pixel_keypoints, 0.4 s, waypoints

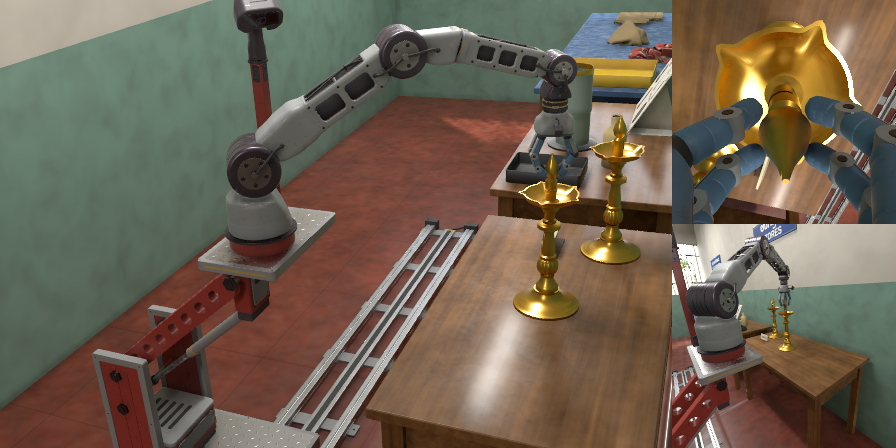R 533 -137 1958, 7 91 41, -99 2 12, 28, tips 18 -21 147, 18 22 147, -18 22 147, -18 -22 147. Base. Camera 1844, -7 -91 -41

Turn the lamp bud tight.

R716347500721417500706416500t500504500i500498499m500492500r500508500 B500500500
